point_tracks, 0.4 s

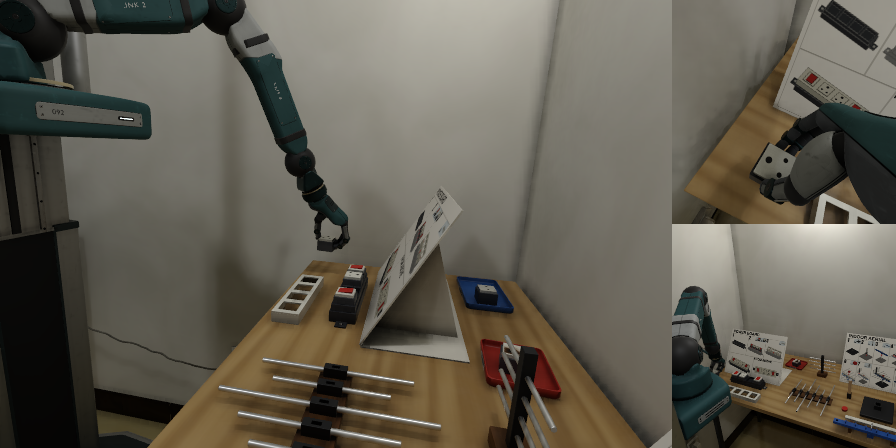R -22 41 1019, -21 78 59, 92 36 -15, 39, tips 15 20 125, 21 73 125, 4 75 125. Base. Camera 1115, 5 -98 -21
0: (336.3, 202.9, 0.948)
1: (317.3, 234.1, 1.023)
2: (336.9, 241.9, 1.014)
3: (0.015, 0.020, 0.125)
4: (0.021, 0.073, 0.125)
5: (0.004, 0.075, 0.125)
base: (0.000, 0.000, 0.000)

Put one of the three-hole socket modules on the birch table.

0: (334.6, 226.3, 0.960)
1: (318.6, 256.4, 1.035)
2: (333.0, 262.3, 1.028)
3: (0.017, 0.030, 0.123)
4: (0.021, 0.068, 0.124)
5: (0.004, 0.070, 0.124)
